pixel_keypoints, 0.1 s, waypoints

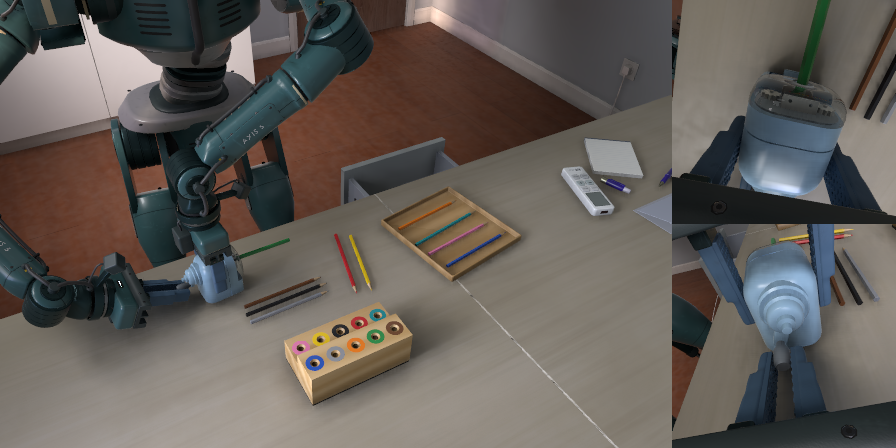R -269 115 996, 76 0 65, 54 56 -63, 14. L -214 84 1000, 1 76 65, 55 54 -64, 61. Base. Camera 762, 0 -76 -65

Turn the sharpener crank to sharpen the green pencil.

R263569475332555476338569479 L366494503385590508369558497 B500500500
